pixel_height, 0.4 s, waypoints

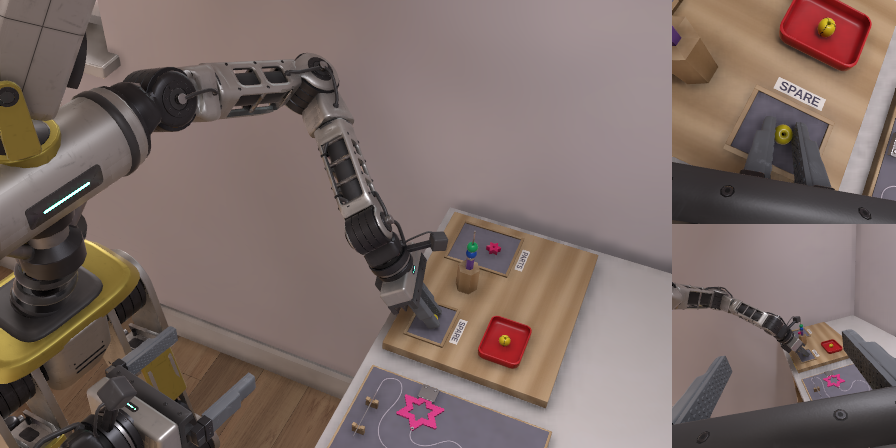R -147 760 592, 60 8 80, 80 -5 -59, 110. L 164 1077 938, 54 83 -11, -20 0 -98, 18. Base. Camera 1118, 0 68 73, 100 0 0

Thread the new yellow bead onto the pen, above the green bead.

R204361359 L436293087501496500496 B500500500
